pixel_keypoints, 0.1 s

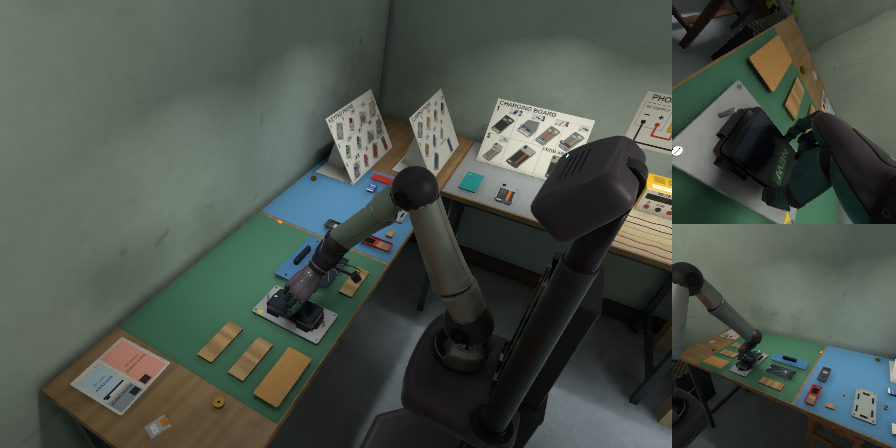R -118 241 1259, -39 61 69, -49 50 -72, 46, tips 15 3 124, 16 84 125, 6 43 69, -10 41 61, -21 40 55. Base. Camera 1012, 5 -78 -62

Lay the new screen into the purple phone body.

R473591500463613496454631504t500504500i500496500m500500501r500500501l500500500 B500500500
